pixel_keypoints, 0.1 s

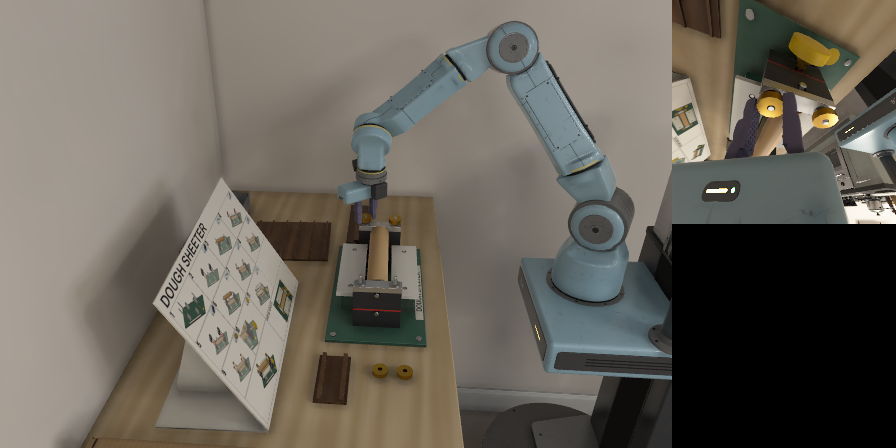R 80 -23 1348, 1 86 51, 87 -26 42, 27. Base. Camera 783, -1 -87 -50

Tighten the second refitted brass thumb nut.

R535415496526486503543485489 B500500500
